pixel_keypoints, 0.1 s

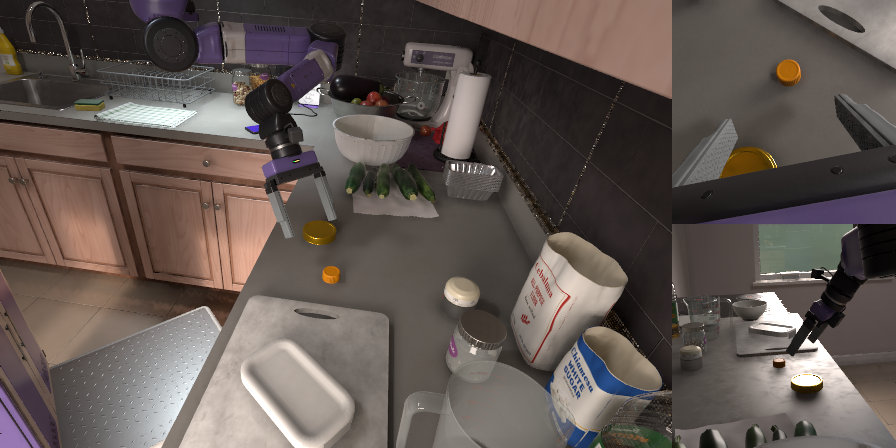R -53 -2 796, 32 94 10, -73 31 -60, 105. Camera 509, 7 -85 -53

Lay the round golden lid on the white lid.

R458405558497470555453494561
